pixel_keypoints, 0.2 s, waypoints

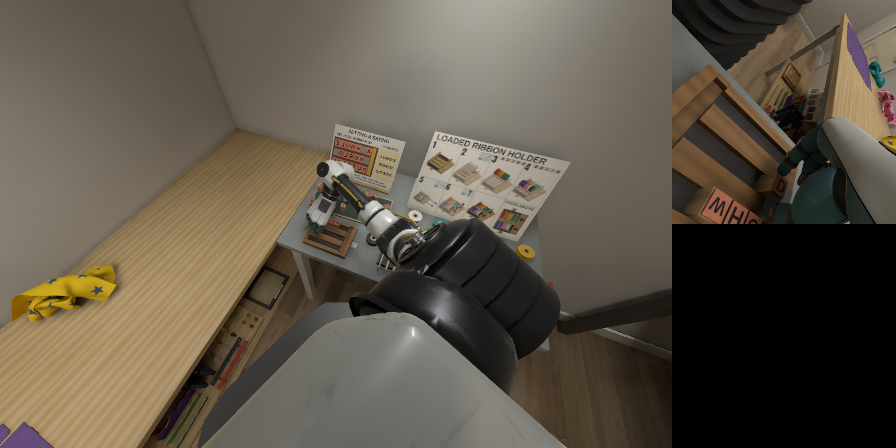R -62 12 836, -25 46 85, -42 75 -52, 13, tips 15 27 124, 15 67 126, 6 43 72, -10 40 63, -21 39 56. Base. Head -44 55. Camera 737, 0 -57 -82

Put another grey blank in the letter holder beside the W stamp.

R490472481485492484481502484t500500500i500500500m500500502r500500502l500500502 B500500500 E501500
